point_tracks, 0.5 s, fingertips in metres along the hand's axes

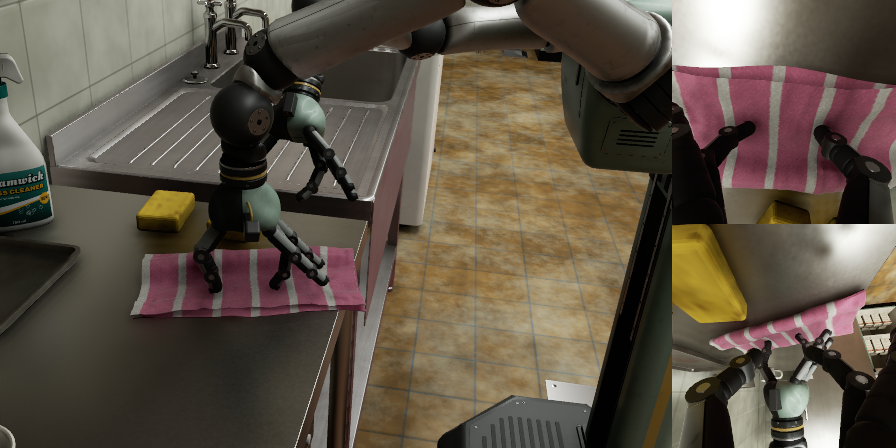R -80 -52 1062, -17 96 -24, 97 13 -18, 45, tips 0 -32 145, 23 102 129, 0 30 146, -23 103 129. L -122 76 967, -3 90 44, -99 4 -15, 63, tips 0 42 145, 23 -101 131, 0 -38 146, -23 -101 131. Camera 529, 4 -89 -45
0: (296.1, 114.4, 1.091)
1: (260.7, 185.7, 1.068)
2: (302.2, 190.9, 1.056)
3 thumb: (0.000, -0.032, 0.145)
4 index: (0.023, 0.102, 0.129)
5 middle: (0.000, 0.030, 0.146)
6 ring: (-0.023, 0.103, 0.129)
10: (243.3, 198.6, 0.914)
11: (214.7, 280.7, 0.961)
12: (275.9, 277.7, 0.973)
13 thumb: (0.000, 0.042, 0.145)
14 index: (0.023, -0.101, 0.131)
15 middle: (0.000, -0.038, 0.146)
16 ring: (-0.023, -0.101, 0.131)

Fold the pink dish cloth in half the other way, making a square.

0: (296.0, 114.7, 1.091)
1: (260.4, 185.9, 1.068)
2: (302.2, 191.1, 1.056)
4 index: (0.023, 0.103, 0.129)
5 middle: (0.000, 0.031, 0.146)
10: (254.6, 195.7, 0.933)
11: (228.4, 271.6, 0.992)
12: (285.4, 278.0, 0.980)
13 thumb: (0.000, 0.040, 0.145)
14 index: (0.023, -0.103, 0.128)
15 middle: (0.000, -0.040, 0.147)
16 ring: (-0.023, -0.103, 0.128)
